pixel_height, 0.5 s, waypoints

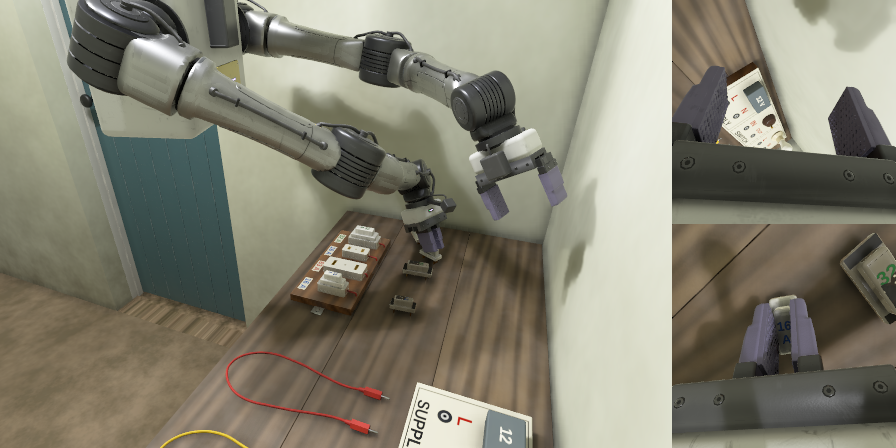R 231 525 852, 30 88 -37, -77 0 -63, 14. L 297 283 585, 42 83 -38, 56 -56 -60, 86. Base. Camera 570, 0 48 88, 100 1 0

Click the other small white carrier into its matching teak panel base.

R425223104500500500487 L525202287500500500500 B500500500
